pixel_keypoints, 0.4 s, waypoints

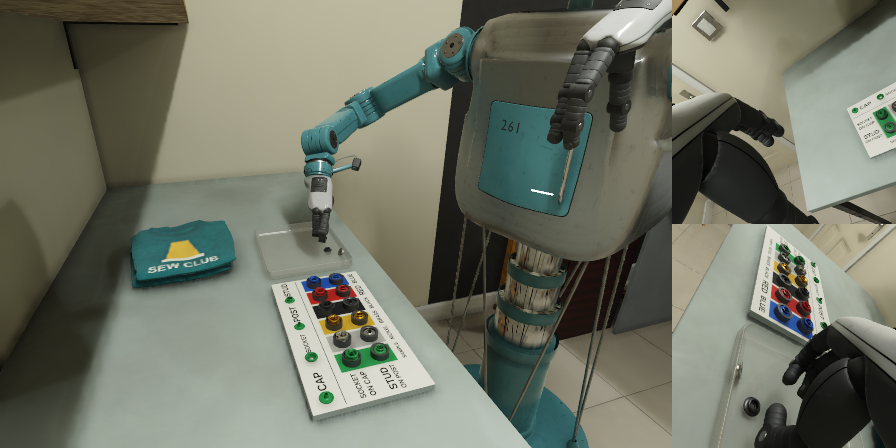R -28 33 898, 0 93 37, -7 37 -93, 12, tips 17 28 107, 18 66 108, 6 43 74. L 272 -103 430, 0 91 41, 83 -22 51, 96, tips 15 12 123, 21 -106 124, 4 -106 125. Base. Camera 429, 0 -91 -41

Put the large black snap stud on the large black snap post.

R487445504487518507486528500t500500500i500500500m500500500 L788160498 B500500500
